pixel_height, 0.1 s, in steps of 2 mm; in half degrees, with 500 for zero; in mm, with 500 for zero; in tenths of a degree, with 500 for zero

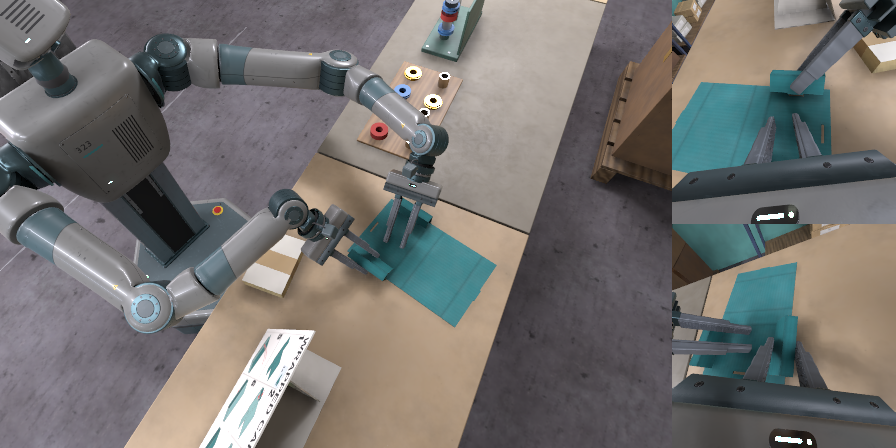R 38 947 397, 66 74 -16, -59 36 -72, 38. L 110 956 457, -28 72 -63, -91 0 40, 32. Base. Camera 1855, -4 88 47, 100 4 0

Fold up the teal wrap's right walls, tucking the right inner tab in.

R367260453495500504497 L394242441503500499501 B500500500
